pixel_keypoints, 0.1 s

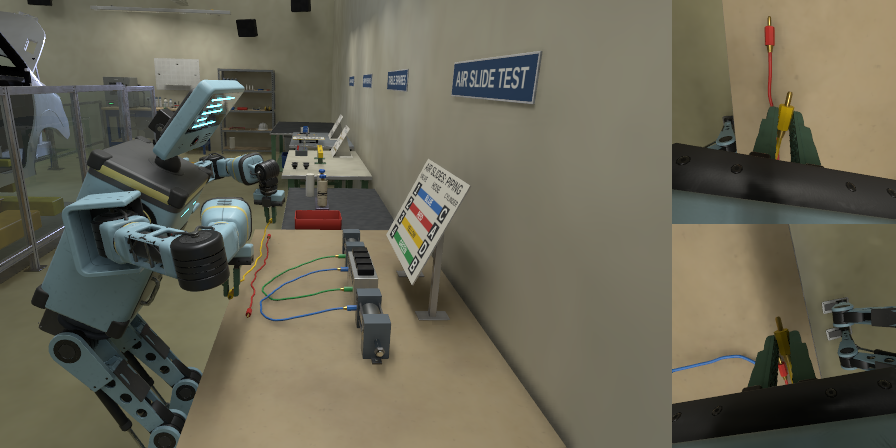R -270 174 1175, 0 99 11, -100 0 -3, 14. L -255 -17 1790, 0 87 49, 99 8 -15, 14. Base. Camera 634, 3 -95 -30

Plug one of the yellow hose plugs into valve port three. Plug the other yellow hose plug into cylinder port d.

R397522497404591498395592496 L430445495435488496430487495 B500500500
